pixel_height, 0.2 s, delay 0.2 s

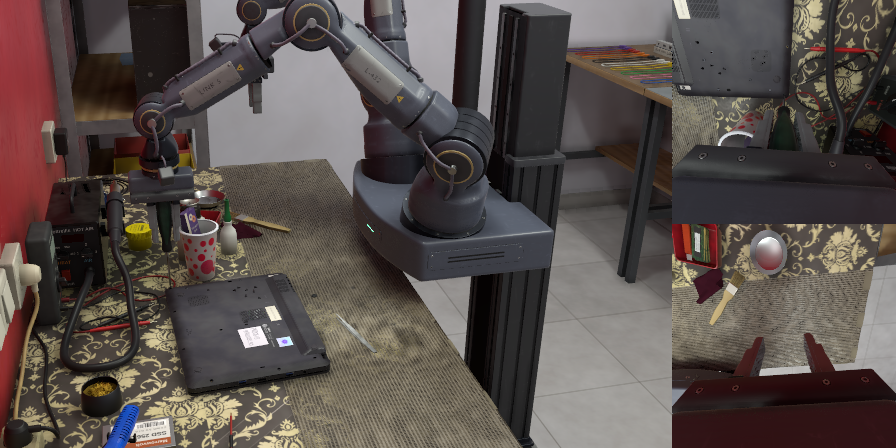R -186 515 1838, 0 100 0, -24 0 97, 50. L -306 615 1327, 0 100 0, -97 0 -24, 26. Base. Camera 747, 0 41 91, 100 -1 0

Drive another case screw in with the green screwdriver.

R254104233 L164234131500500500474 B500500500
